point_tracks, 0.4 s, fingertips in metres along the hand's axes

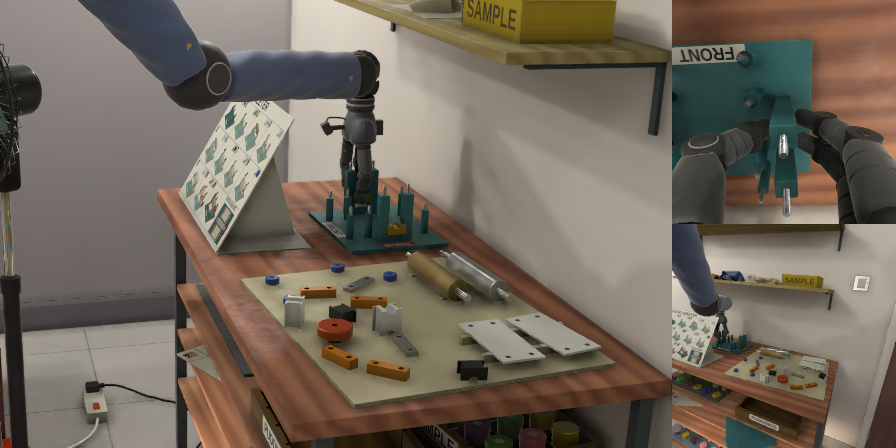R 48 -73 2350, -2 95 31, -23 -31 92, 23, tips 0 -23 177, 15 20 178, -15 24 178. Base. Camera 1464, 4 -95 -30
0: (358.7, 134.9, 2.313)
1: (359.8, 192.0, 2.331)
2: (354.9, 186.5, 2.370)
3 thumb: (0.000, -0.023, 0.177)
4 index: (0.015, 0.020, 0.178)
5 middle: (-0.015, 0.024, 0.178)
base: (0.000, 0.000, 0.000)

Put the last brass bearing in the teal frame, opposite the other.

0: (358.5, 139.7, 2.316)
1: (358.8, 195.7, 2.341)
2: (355.6, 192.1, 2.367)
3 thumb: (0.000, -0.012, 0.174)
4 index: (0.015, 0.012, 0.175)
5 middle: (-0.015, 0.014, 0.175)
